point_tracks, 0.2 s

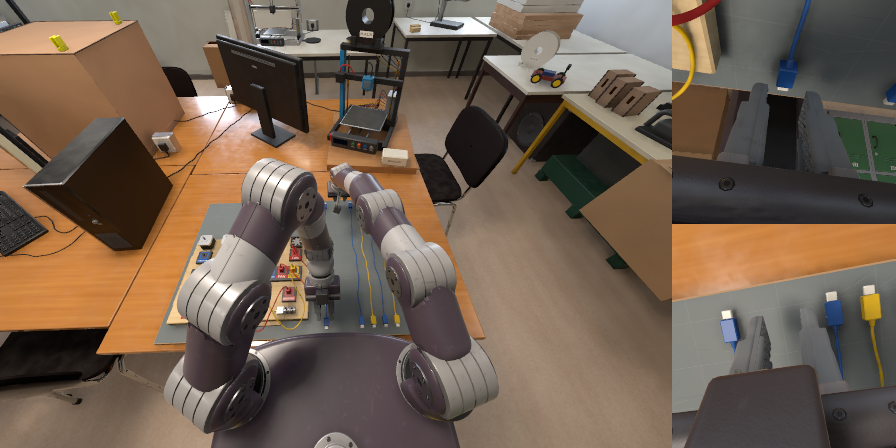R 15 -108 961, -2 20 98, 100 -3 2, 27. L -32 264 688, 5 91 41, 100 -5 -1, 27. Base. Camera 765, 0 -62 -79
0: (339.8, 186.0, 0.843)
1: (333.0, 196.6, 0.960)
2: (344.4, 196.3, 0.962)
10: (321.2, 280.2, 0.639)
11: (332.2, 313.0, 0.688)
12: (316.3, 313.7, 0.688)
base: (0.000, 0.000, 0.000)

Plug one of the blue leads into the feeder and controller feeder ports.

0: (339.8, 186.0, 0.844)
1: (333.0, 196.6, 0.961)
2: (344.4, 196.3, 0.962)
10: (321.6, 278.7, 0.652)
11: (332.4, 313.4, 0.692)
12: (316.6, 314.2, 0.693)
